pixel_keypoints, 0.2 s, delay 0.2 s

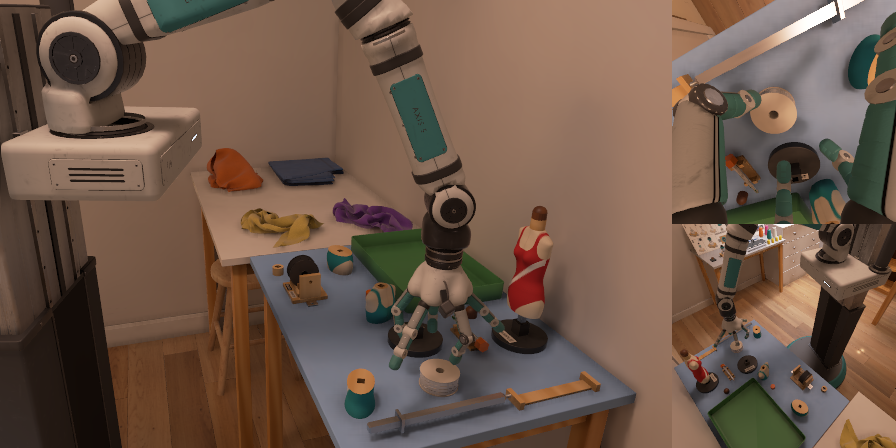R 170 201 940, -3 93 36, -51 -32 80, 84, tips 0 -50 146, 113 -37 129, 30 41 147, -29 40 146, -113 -37 129. Base. Camera 615, 2 -93 -36

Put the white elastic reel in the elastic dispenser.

R600622522615738520575689522i500500501m500500500r500499500l500500500 B500500500
